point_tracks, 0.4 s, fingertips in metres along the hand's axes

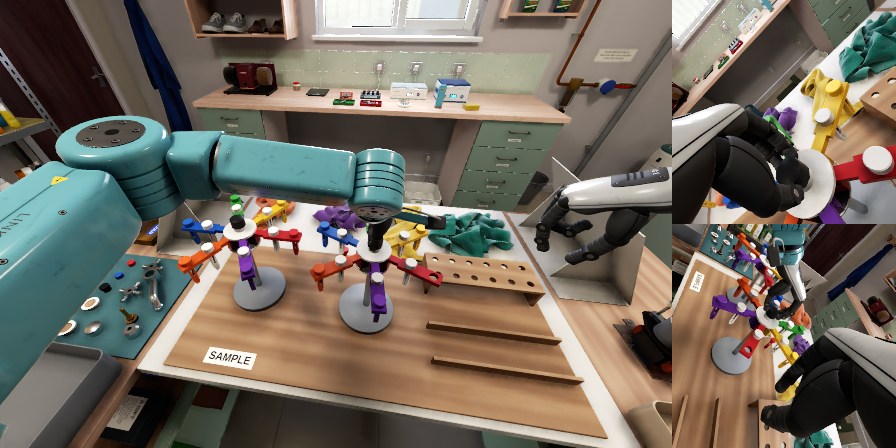R 322 37 357, 0 75 66, -76 -43 49, 9, tips 15 29 124, 15 64 125, 6 43 74. L 81 32 511, 0 75 66, -15 65 -74, 22, tips 12 -29 124, 25 -66 125, 6 -66 125. Base. Head 8 41. Camera 632, 0 -76 -65
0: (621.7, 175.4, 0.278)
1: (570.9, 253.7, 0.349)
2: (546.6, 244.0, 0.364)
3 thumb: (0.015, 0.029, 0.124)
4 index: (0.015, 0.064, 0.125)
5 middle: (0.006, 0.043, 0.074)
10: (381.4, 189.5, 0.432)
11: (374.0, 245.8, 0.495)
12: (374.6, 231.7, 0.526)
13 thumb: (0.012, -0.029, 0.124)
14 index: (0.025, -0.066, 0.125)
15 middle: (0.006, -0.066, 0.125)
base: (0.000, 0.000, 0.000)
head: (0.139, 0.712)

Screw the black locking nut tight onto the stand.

0: (622.0, 175.4, 0.278)
1: (571.0, 253.7, 0.349)
2: (546.7, 244.0, 0.364)
10: (381.9, 188.7, 0.429)
11: (376.2, 242.6, 0.498)
12: (373.0, 233.6, 0.518)
13 thumb: (0.025, -0.046, 0.119)
14 index: (0.023, -0.057, 0.123)
15 middle: (0.006, -0.056, 0.121)
